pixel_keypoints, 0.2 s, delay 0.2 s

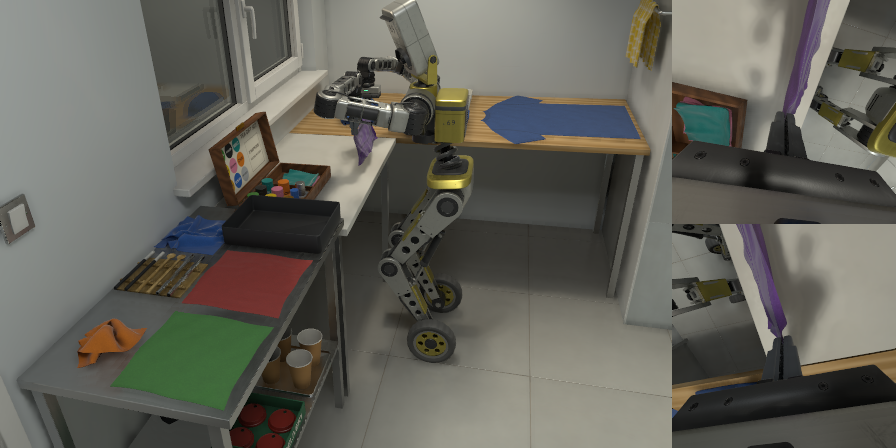R 138 -483 2511, 5 88 47, -96 -9 26, 2. L 75 -370 2312, 5 88 47, 96 8 -25, 2. Base. Camera 959, -5 -88 -48

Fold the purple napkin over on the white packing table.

R531293500536334499528333500 L517318499523362498515362500 B500500500
